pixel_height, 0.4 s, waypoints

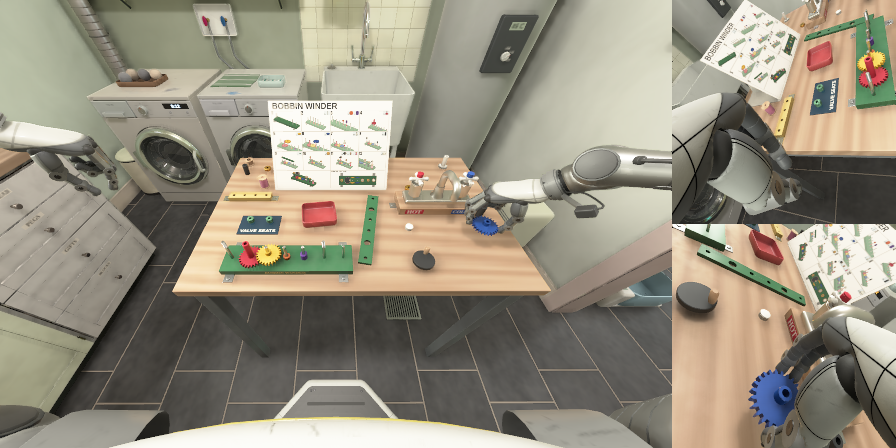R 397 442 396, 0 100 0, -83 -1 56, 57, tips 13 14 134, 26 87 136, 6 86 135, -11 43 66. L -508 309 385, 1 100 0, -82 1 -58, 5, tips 16 -36 134, 17 -66 135, 7 -47 80, -11 -44 71. Base. Head 0 48. Camera 511, 0 75 67, 100 0 0

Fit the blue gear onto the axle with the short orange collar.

R504194170499486500485t501515498i499492499m500493498r500501495 L101186202500500500501t500500500i501500500m500500500r500500500 B500500500 E500500
